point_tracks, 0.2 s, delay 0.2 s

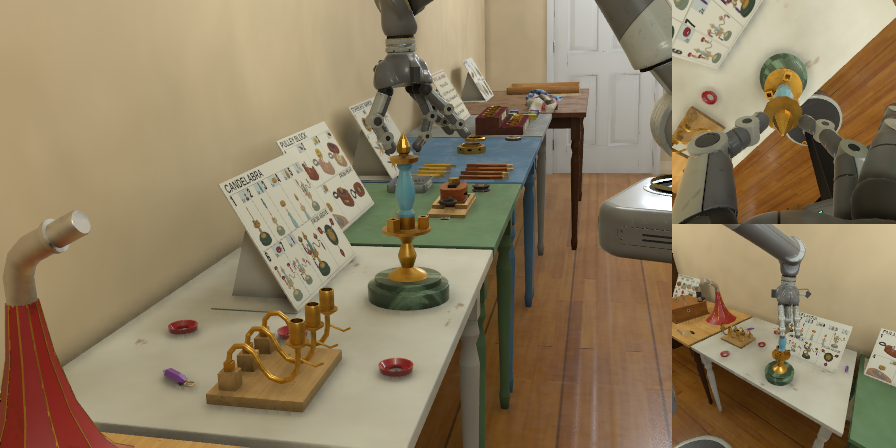R 136 -164 1695, 5 97 23, 92 -14 37, 38, tips 0 -32 176, 30 123 158, 0 29 178, -30 122 159. Base. Camera 1374, -5 -97 -24
0: (400.9, 80.4, 1.667)
1: (390.1, 142.5, 1.685)
2: (415.7, 139.5, 1.706)
3: (0.000, -0.032, 0.176)
4: (0.030, 0.123, 0.158)
5: (0.000, 0.029, 0.178)
6: (-0.030, 0.122, 0.159)
base: (0.000, 0.000, 0.000)

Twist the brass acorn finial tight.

0: (400.5, 80.6, 1.667)
1: (398.9, 143.3, 1.669)
2: (406.2, 138.9, 1.722)
3: (0.000, -0.031, 0.176)
4: (0.030, 0.124, 0.157)
6: (-0.030, 0.124, 0.157)
